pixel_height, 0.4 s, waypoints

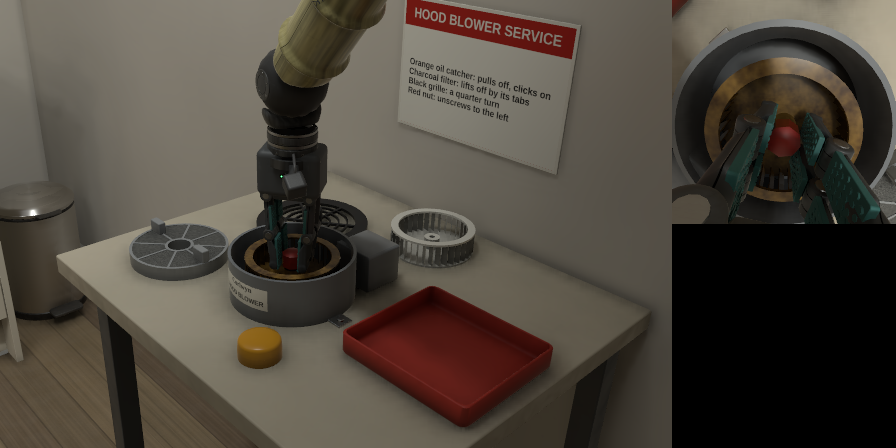R -48 467 877, 0 100 0, -98 0 20, 24. Camera 532, 1 44 90, 100 -2 0

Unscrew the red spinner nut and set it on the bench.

R292248068500501500513
